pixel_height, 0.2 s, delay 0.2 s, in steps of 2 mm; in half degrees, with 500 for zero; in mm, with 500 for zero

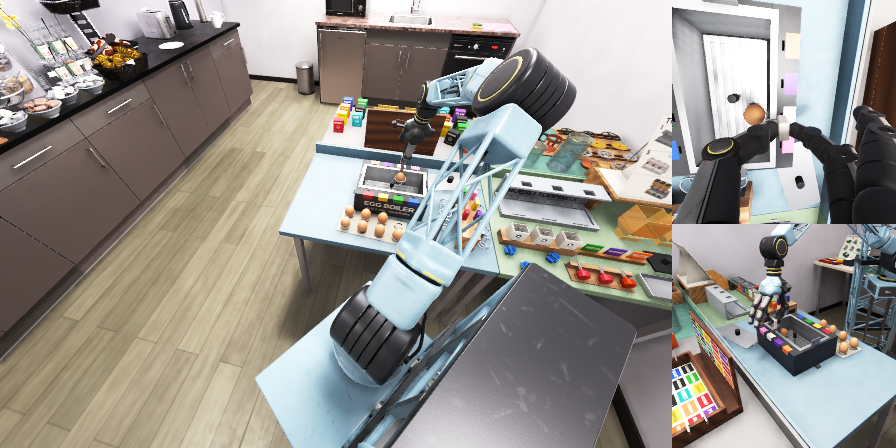R 304 641 924, -10 98 16, 24 -14 96, 10, tips 0 -18 175, 30 98 175, 0 15 178, -30 94 176. Camera 1584, 0 77 64, 100 0 0

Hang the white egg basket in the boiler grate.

R404154469500500500490t500511496i500501500m500482492
